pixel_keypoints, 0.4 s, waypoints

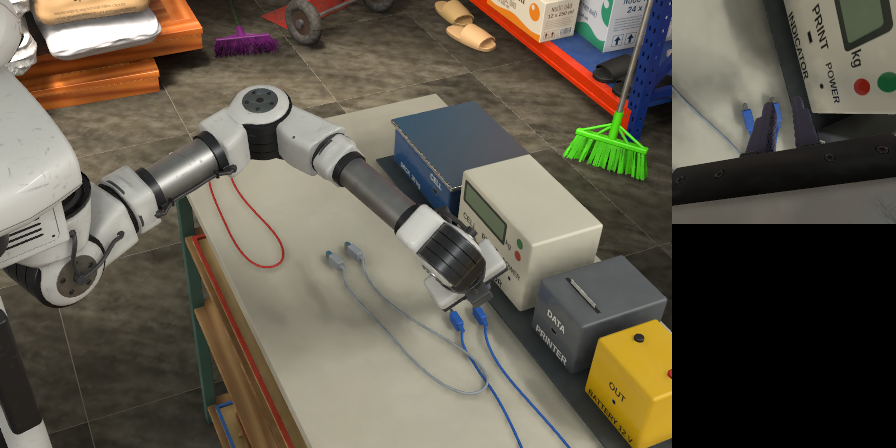R 214 99 1360, 29 26 92, 82 -57 -10, 19. Base. Camera 999, 0 -78 -63

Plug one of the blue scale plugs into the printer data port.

R623604513624635512645614512 B500500500
